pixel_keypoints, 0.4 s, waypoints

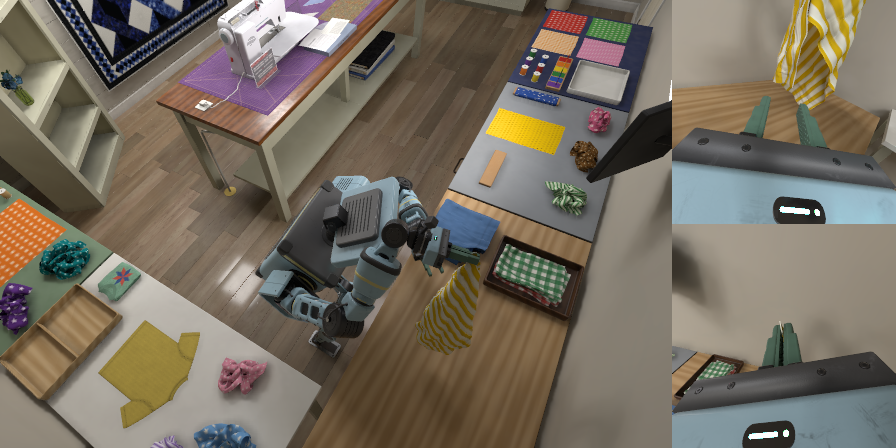R 351 88 962, 94 31 -18, -33 56 -76, 3. L 392 187 1487, 24 81 -53, -97 24 -7, 38. Base. Camera 1576, -8 -56 -82

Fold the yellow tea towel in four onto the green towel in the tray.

R596530497642551491642557498 L588547486594589484608582486 B500500500
